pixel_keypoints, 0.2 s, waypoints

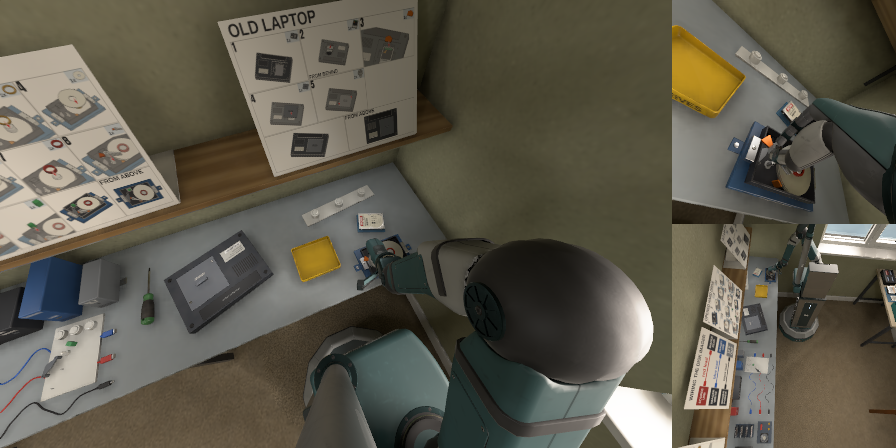R 120 116 756, 4 43 90, -16 -89 43, 3, tips 16 34 124, 16 58 125, 7 45 63. Base. Head 68 62. Camera 801, 0 -47 -88

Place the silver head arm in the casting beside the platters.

R539531499535552502535547497t502513496i502488495m500500500 B506500500 E500500
